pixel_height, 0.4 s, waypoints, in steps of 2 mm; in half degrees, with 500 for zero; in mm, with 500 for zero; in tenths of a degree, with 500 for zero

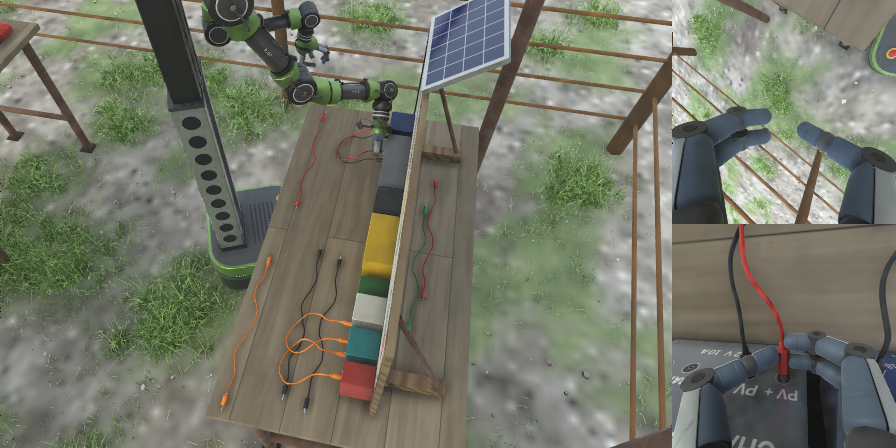R 158 1347 1229, -4 99 -15, 12 16 98, 6, tips 0 -13 127, 12 9 130, -12 10 131. L -64 1276 1662, 42 90 12, -88 44 -18, 25, tips 0 22 130, 12 -21 131, -12 -20 131. Base. Camera 2248, 0 83 56, 100 0 0

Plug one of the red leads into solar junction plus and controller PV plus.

R377153451500500499494t500509495i500492494m500490495 L319063486500501500501t500500500i500499500m500499500 B500500500
